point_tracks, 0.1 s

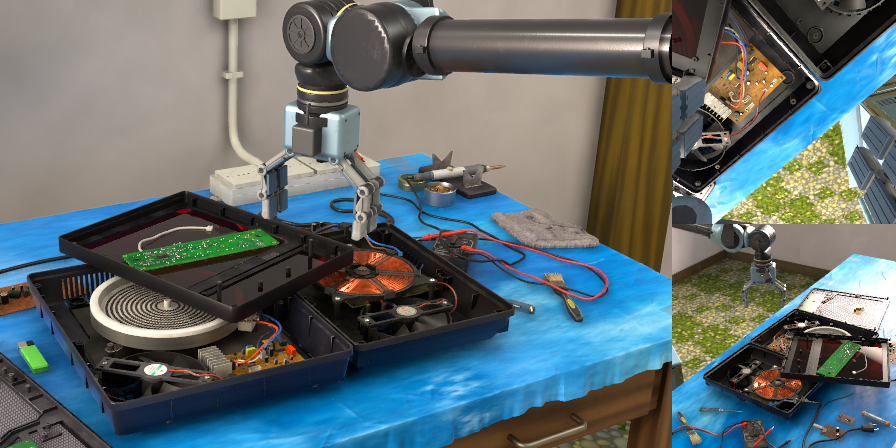R -23 -1 1449, -3 93 38, 88 21 -43, 119. Camera 772, 4 -92 -38
0: (320.3, 133.4, 1.404)
1: (271.7, 211.4, 1.479)
2: (365.4, 233.4, 1.419)

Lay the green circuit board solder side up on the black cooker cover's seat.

0: (290.4, 130.7, 1.446)
1: (258.2, 207.4, 1.518)
2: (319.4, 226.2, 1.466)
